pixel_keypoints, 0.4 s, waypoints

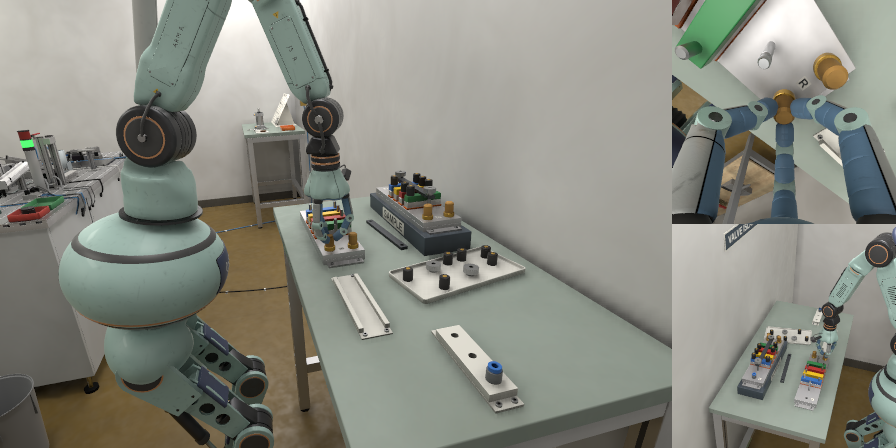R -15 24 871, 4 93 35, 53 28 -80, 14, tips 0 -15 146, 13 8 146, -13 8 146. Base. Camera 390, -4 -93 -35

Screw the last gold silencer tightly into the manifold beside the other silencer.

R490435500494511495490516506t500513494i487490492m513489492 B500500500
